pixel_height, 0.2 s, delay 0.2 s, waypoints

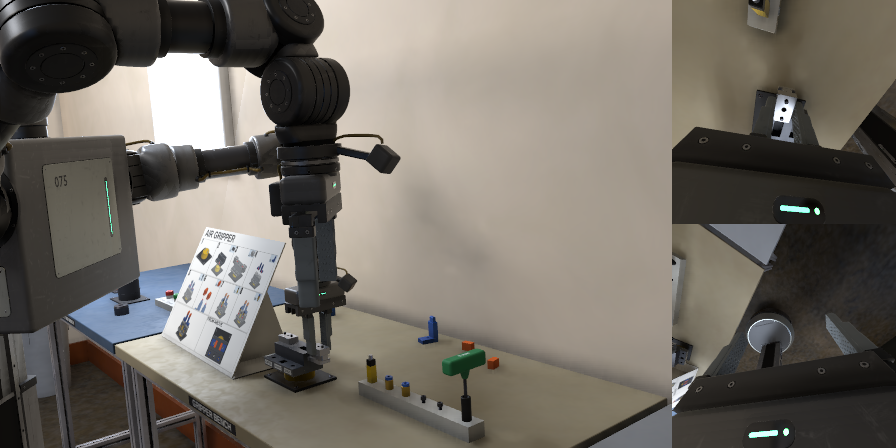R -30 168 757, 0 100 0, -15 0 -99, 110. L -62 414 1300, 0 100 0, -81 -1 -59, 24. Base. Camera 500, -1 14 99, 100 7 0

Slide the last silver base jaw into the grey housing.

R318281332 L314344086500500500476 B500500500
